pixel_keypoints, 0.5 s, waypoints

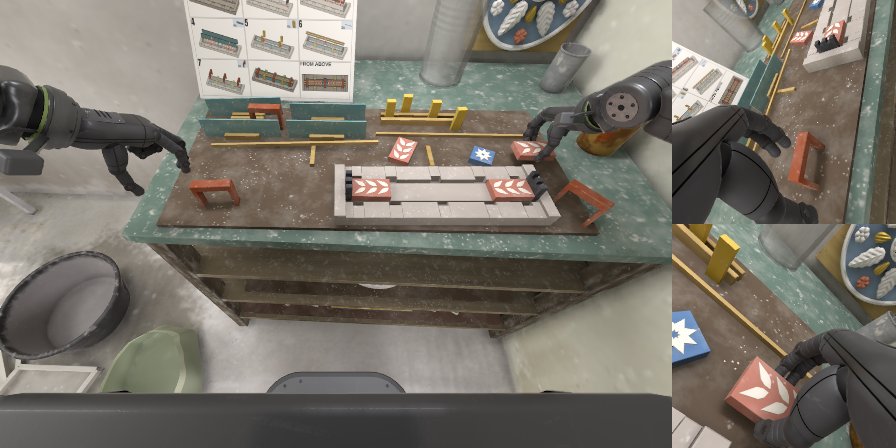R 417 -161 586, 0 55 83, 4 -83 55, 40, tips 13 12 104, 20 64 105, 5 64 105, -8 34 52, -18 33 47. L -259 -71 413, 0 56 83, -71 59 -40, 56, tips 13 -5 105, 20 -73 105, 5 -73 105, -8 -34 56, -18 -33 50. Base. Head 0 56. Camera 1184, 0 -56 -83

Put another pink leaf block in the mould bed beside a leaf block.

R691303397658403420652379410t501512499i499493499m500493498r500500498l500500497 L269316500298449497349407502t500500500i500500500m500500500r500500500l501500499 B500500500
